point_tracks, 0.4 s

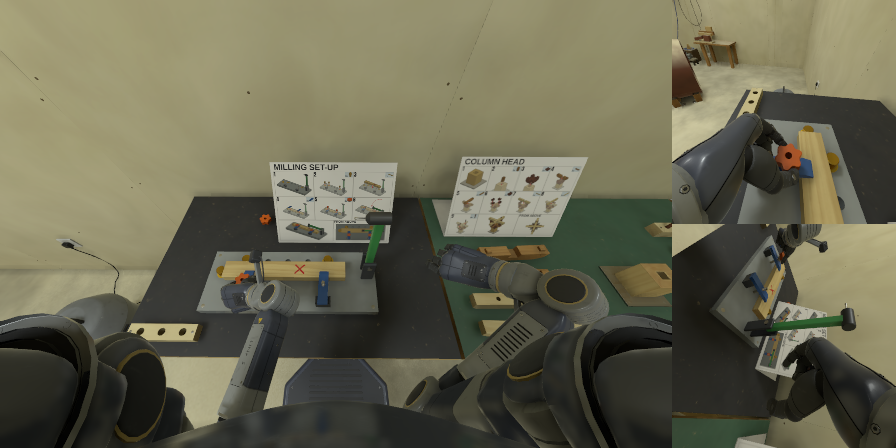R 271 104 557, 15 2 99, -96 -22 15, 36, tips 15 11 124, 15 82 126, 6 43 74, -10 40 66, -21 39 59. L -280 172 667, -22 -5 97, 94 -27 20, 22, tips 16 -20 124, 15 -69 125, 7 -45 63, -10 -43 56, -22 -42 51. Base. Head 0 54. Camera 715, 0 -58 -81
0: (464.2, 274.7, 0.438)
1: (455.8, 267.5, 0.552)
2: (432.3, 262.0, 0.561)
3: (0.015, 0.011, 0.124)
4: (0.015, 0.082, 0.126)
5: (0.006, 0.043, 0.074)
6: (-0.010, 0.040, 0.066)
7: (-0.021, 0.039, 0.059)
10: (231.9, 295.1, 0.550)
11: (248.3, 278.4, 0.671)
12: (233.7, 282.9, 0.663)
13: (0.016, -0.020, 0.124)
14: (0.015, -0.069, 0.125)
15: (0.007, -0.045, 0.063)
16: (-0.010, -0.043, 0.056)
17: (-0.022, -0.042, 0.051)
base: (0.000, 0.000, 0.000)
head: (-0.001, 0.950)

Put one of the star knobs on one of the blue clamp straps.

0: (464.1, 274.6, 0.438)
1: (455.7, 267.5, 0.553)
2: (432.4, 262.0, 0.561)
3: (0.016, 0.011, 0.124)
10: (232.0, 294.8, 0.551)
11: (249.0, 278.3, 0.673)
12: (233.1, 283.2, 0.664)
13: (0.016, -0.016, 0.125)
14: (0.015, -0.073, 0.126)
16: (-0.010, -0.044, 0.056)
